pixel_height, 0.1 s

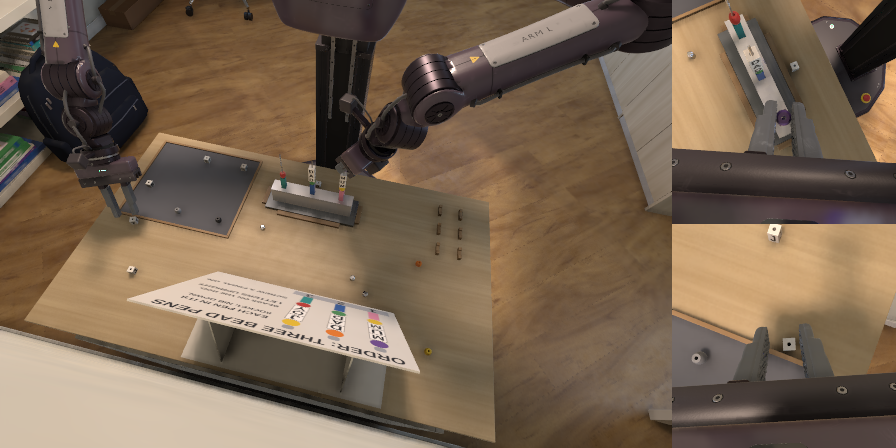R -467 669 413, 12 84 -53, -97 0 -22, 28. L 48 537 465, -37 86 34, 68 0 74, 13. Base. Camera 786, 5 86 50, 100 -5 0

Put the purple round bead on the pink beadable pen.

R127212101487503497500 L343166241500500500487 B500500500
